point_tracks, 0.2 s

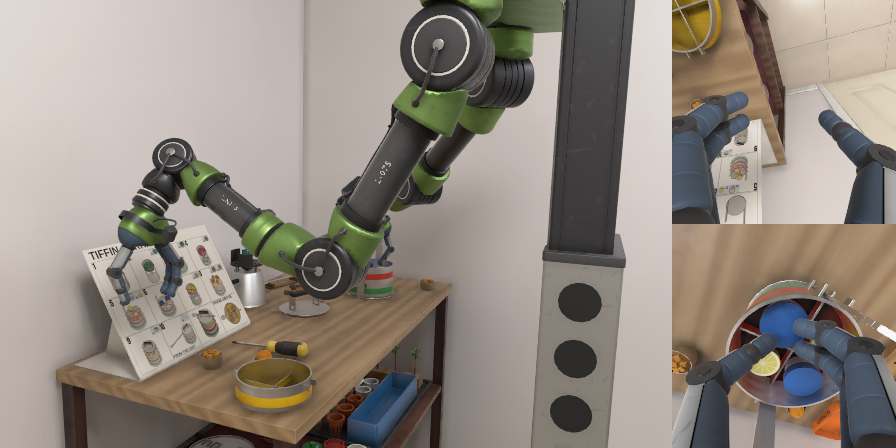R 128 120 1884, -4 99 12, -99 -2 -13, 15, tips 0 -15 143, 12 17 145, -12 16 145. L -336 121 1045, 0 99 16, -69 12 -72, 65, tips 0 42 146, 12 -41 147, -12 -40 147. Base. Camera 1342, 2 -99 -15
0: (376.4, 223.3, 1.870)
1: (380.1, 260.4, 1.887)
2: (369.4, 260.2, 1.882)
3: (0.000, -0.015, 0.143)
4: (0.012, 0.017, 0.145)
5: (-0.012, 0.016, 0.145)
10: (142.9, 224.3, 1.025)
11: (123.6, 295.6, 1.014)
12: (167.7, 286.1, 1.075)
13: (0.000, 0.042, 0.146)
14: (0.012, -0.041, 0.147)
15: (-0.012, -0.040, 0.147)
base: (0.000, 0.000, 0.000)

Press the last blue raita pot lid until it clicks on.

0: (377.2, 223.7, 1.865)
1: (380.8, 260.8, 1.883)
2: (370.3, 260.6, 1.881)
3: (0.000, -0.016, 0.145)
4: (0.012, 0.015, 0.147)
5: (-0.012, 0.015, 0.147)
10: (142.8, 224.3, 1.025)
11: (123.4, 295.7, 1.014)
12: (167.8, 286.1, 1.075)
15: (-0.012, -0.041, 0.147)
